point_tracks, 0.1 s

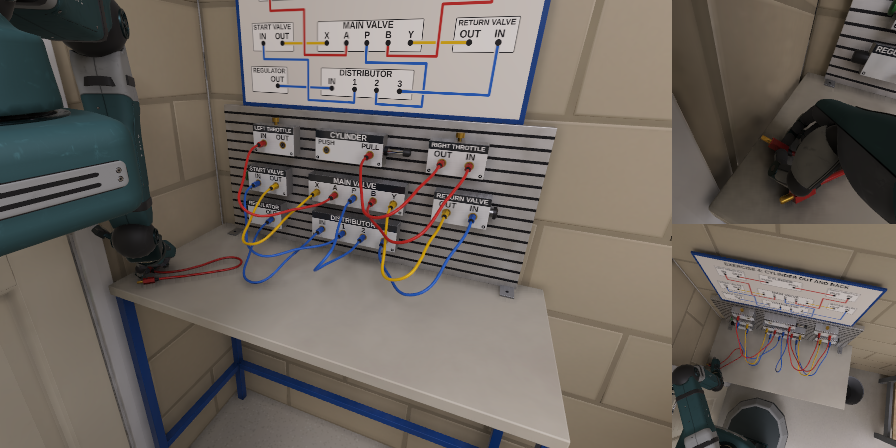R -454 119 880, -51 69 51, 36 -37 86, 1, tips 19 36 106, 18 59 107, 7 45 63. Camera 466, 2 -92 -39
0: (162.3, 238.9, 0.820)
1: (145.6, 274.0, 0.871)
2: (152.4, 269.8, 0.889)
3: (0.019, 0.036, 0.106)
4: (0.018, 0.059, 0.107)
5: (0.007, 0.045, 0.063)

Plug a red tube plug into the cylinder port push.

0: (163.3, 240.7, 0.812)
1: (144.7, 272.0, 0.869)
2: (151.7, 268.2, 0.886)
3: (0.020, 0.051, 0.096)
4: (0.022, 0.041, 0.095)
